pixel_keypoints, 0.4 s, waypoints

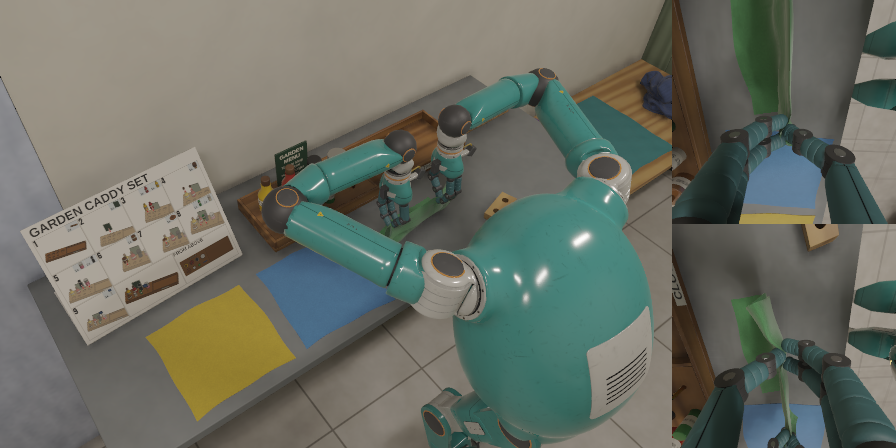R 263 -72 1583, 0 67 74, 58 61 -55, 0, tips 0 -6 146, 12 5 147, -12 5 147. L 139 -9 1525, 1 67 75, 57 61 -55, 0, tips 0 7 146, 12 -4 148, -12 -3 146. Base. Camera 2074, 0 -67 -74

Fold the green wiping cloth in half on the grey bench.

R600370498591422499596429499t500532478i500475485m500476486 L548407499549466499543458499t500469479i500527484m500522487 B500500500
